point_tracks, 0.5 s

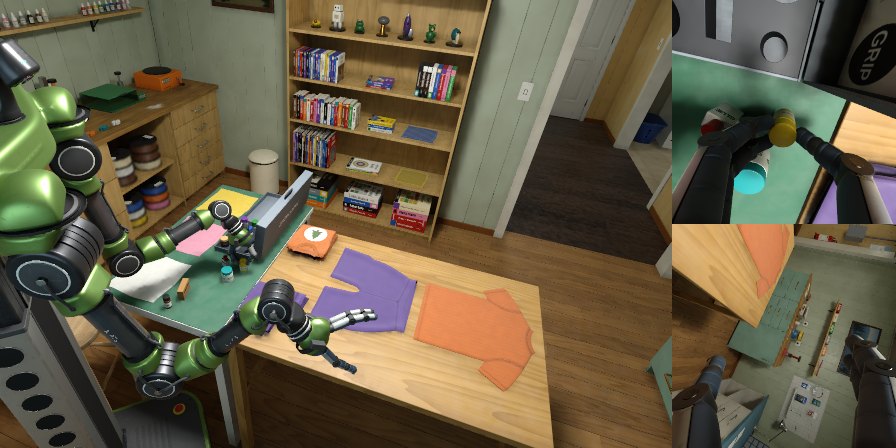R 57 280 944, 92 21 34, 29 -94 -19, 126, tips 0 -75 146, 12 74 147, -12 74 147. L -363 144 1553, -6 81 58, 97 17 -14, 20, tips 0 19 145, 12 -19 147, -12 -17 146. Base. Camera 1895, 6 -81 -58
0: (311.7, 335.0, 0.903)
1: (350.0, 367.8, 0.958)
2: (368.5, 313.5, 0.930)
3: (0.000, -0.075, 0.146)
4: (0.012, 0.074, 0.147)
5: (-0.012, 0.074, 0.147)
10: (239.5, 235.5, 1.482)
11: (246.8, 260.8, 1.550)
12: (237.2, 258.9, 1.555)
13: (0.000, 0.019, 0.145)
14: (0.012, -0.019, 0.147)
15: (-0.012, -0.017, 0.146)
base: (0.000, 0.000, 0.000)

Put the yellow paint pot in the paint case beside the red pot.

0: (311.7, 335.0, 0.904)
1: (350.1, 367.8, 0.958)
2: (368.6, 313.5, 0.930)
10: (238.9, 229.2, 1.466)
11: (244.5, 254.7, 1.535)
12: (238.4, 253.5, 1.538)
13: (0.000, 0.011, 0.142)
14: (0.012, -0.010, 0.144)
15: (-0.012, -0.010, 0.144)
